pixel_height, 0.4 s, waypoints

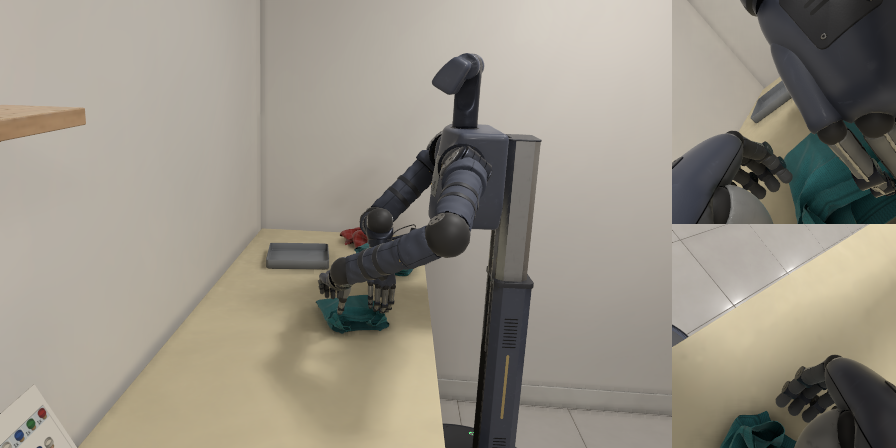R 147 641 1688, -6 93 37, 14 37 -92, 45, tips 15 17 124, 21 77 126, 4 77 125, -13 77 121, -28 79 109. L 24 641 1668, -5 93 36, 15 37 -92, 45, tips 15 -17 124, 21 -77 125, 4 -77 125, -13 -77 122, -28 -79 109. Base. Camera 726, 1 24 97, 100 -3 0

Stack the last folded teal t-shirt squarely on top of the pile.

R380286116481498496501t500499500i500499500m500500500r500500500l500500500 L336288115481498497501t500500500i500500500m500500500r500500500l500500500 B500500500
